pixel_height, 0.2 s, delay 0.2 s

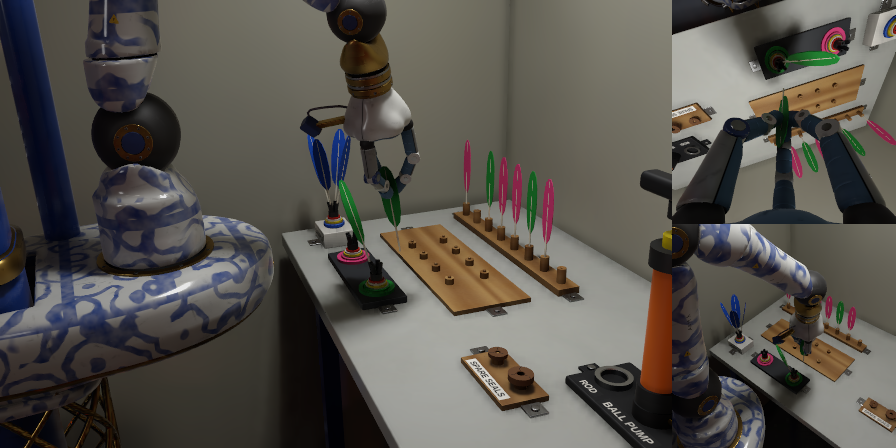R 60 288 928, 15 96 22, 47 -27 84, 1, tips 0 -9 147, 7 4 147, -7 4 147. Base. Camera 475, -2 35 94, 100 6 0

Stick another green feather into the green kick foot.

R378187184500500501499t500504498i497498498m503496498 B500500500
